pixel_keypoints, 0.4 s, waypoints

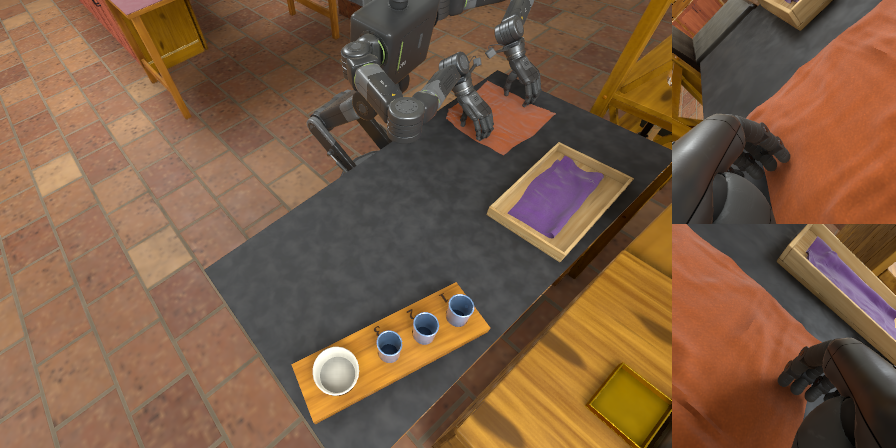R 467 -320 1246, 12 59 80, 67 54 -50, 69, tips 15 2 124, 21 85 125, 4 86 125, -13 86 122, -27 86 109. L 640 -446 1313, 12 60 79, -57 -61 55, 67, tips 15 -3 124, 21 -85 125, 4 -86 125, -13 -84 122, -28 -85 109. Base. Camera 892, -10 -57 -81

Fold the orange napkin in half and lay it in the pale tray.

R646313498630353495648366500t501508501i500494500m500495500r500491500l500494500 L690266498672307495689320500t500499500i500504500m500504500r500505500l500505500 B500500500
